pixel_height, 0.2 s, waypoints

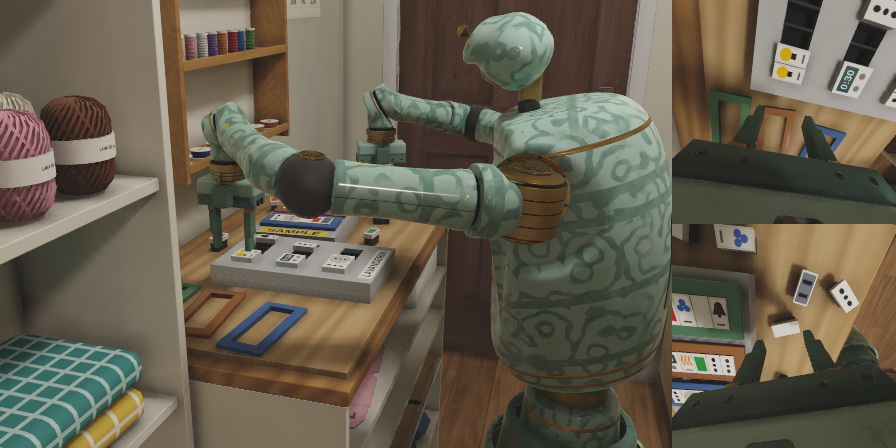R 104 441 1601, 0 100 -1, 100 0 8, 53. L -189 425 1202, 0 100 0, 95 0 -30, 53. Base. Camera 532, 0 31 95, 100 0 0

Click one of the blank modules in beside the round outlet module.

R380193086500500500500 L232241107500500499500 B500500500
